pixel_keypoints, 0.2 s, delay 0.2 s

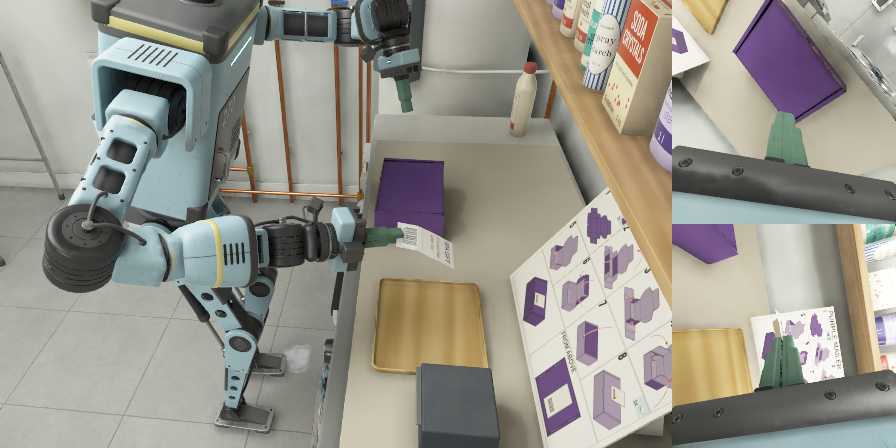R 108 21 966, 95 -7 31, 13 -80 -59, 0. L 164 -270 1226, 22 94 26, -37 -17 91, 0. Base. Camera 1631, -3 -79 -61

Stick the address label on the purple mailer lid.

R498493555556492552557482556 L560246501566325503572324498 B500500500
